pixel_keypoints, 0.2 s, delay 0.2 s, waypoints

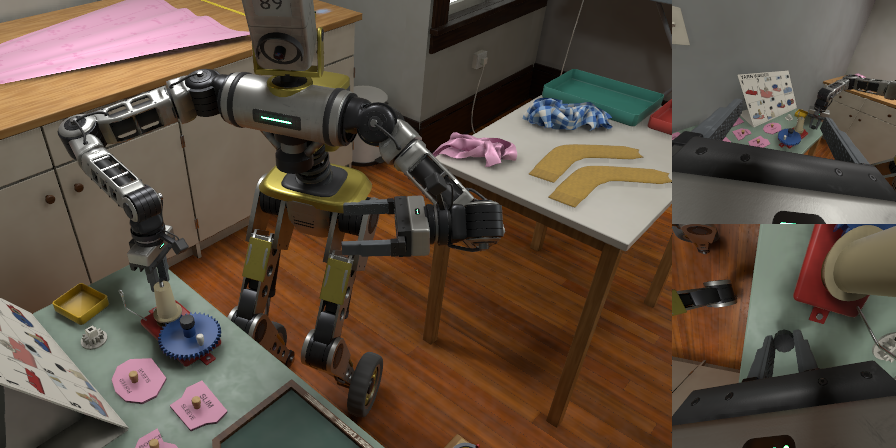R -391 128 1340, 0 81 59, -27 57 -78, 26. L 23 6 961, -100 4 6, 3 -51 86, 110. Base. Camera 931, 0 -81 -59

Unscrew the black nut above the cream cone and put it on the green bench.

R317531508327590500323598516 L588499500 B500500500
